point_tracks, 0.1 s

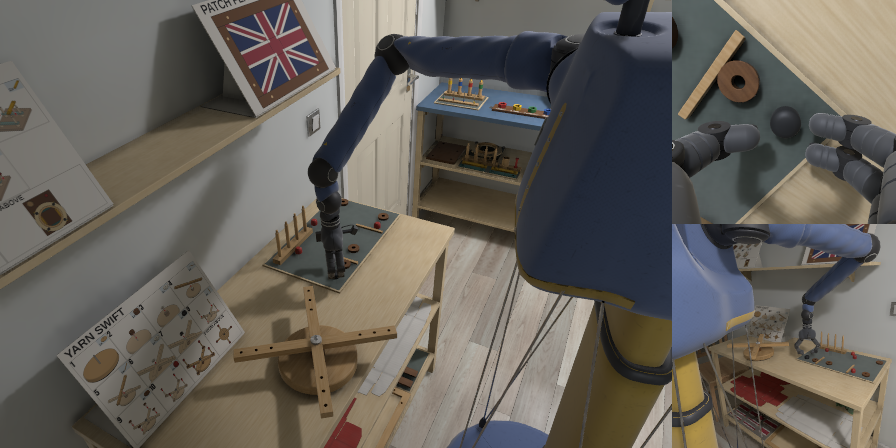R -6 146 1647, 6 82 58, 14 56 -81, 42, tips 0 -33 158, 15 31 160, -15 31 160. Base. Camera 1112, -4 -82 -58
0: (330.8, 238.2, 1.578)
1: (331.8, 261.3, 1.672)
2: (334.3, 273.2, 1.622)
3: (0.000, -0.033, 0.158)
4: (0.015, 0.031, 0.160)
5: (-0.015, 0.031, 0.160)
base: (0.000, 0.000, 0.000)

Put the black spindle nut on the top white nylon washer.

0: (331.3, 243.2, 1.590)
1: (332.1, 265.9, 1.684)
2: (334.6, 277.8, 1.634)
3: (0.000, -0.033, 0.159)
